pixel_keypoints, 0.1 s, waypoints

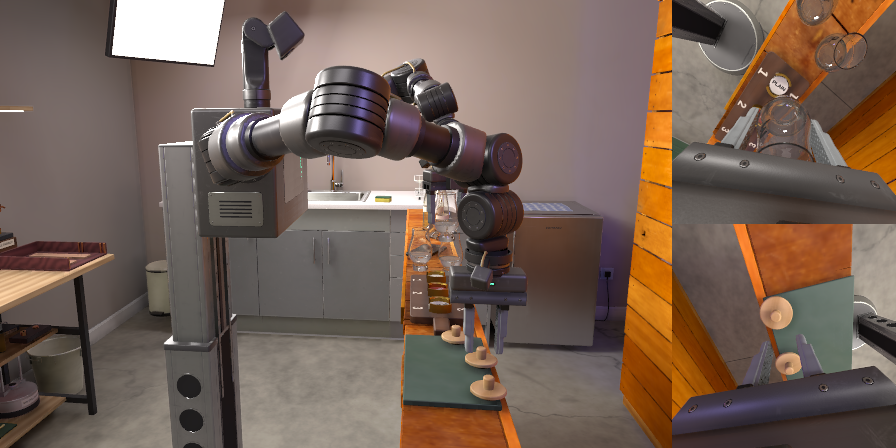R 232 188 843, 1 98 20, -99 -2 14, 34. L 274 -15 1339, 1 98 20, 96 -7 28, 68. Base. Camera 1431, -1 -98 -19

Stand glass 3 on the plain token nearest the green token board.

R655588464670701464633699464 L608438444621511445591514446 B500500499
